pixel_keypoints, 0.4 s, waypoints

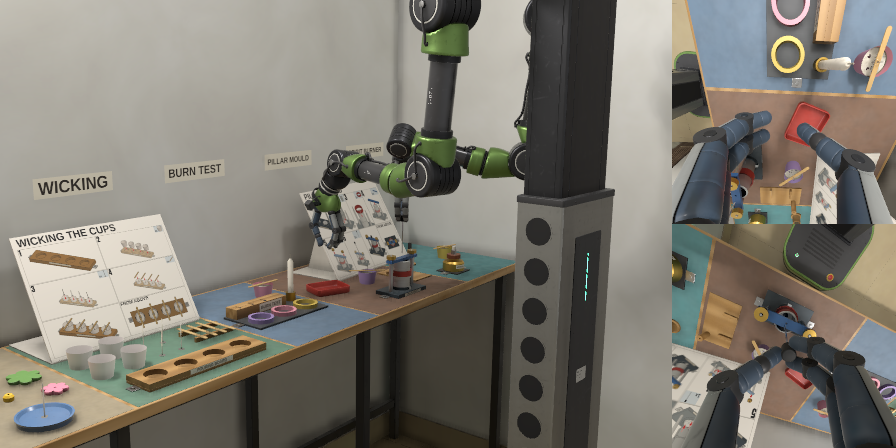R 194 -24 2266, 0 98 19, -18 18 -97, 3, tips 0 -9 145, 12 14 146, -12 8 146. L -26 50 2170, 1 98 19, -73 -12 67, 28, tips 0 23 146, 12 -22 146, -12 -23 147. Base. Camera 1426, 0 -98 -19

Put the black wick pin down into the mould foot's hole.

R566428502565488499565489502t500511495i500488495m500495498 L489462500485523499495527501t500500500i500500500m500499499 B500500500
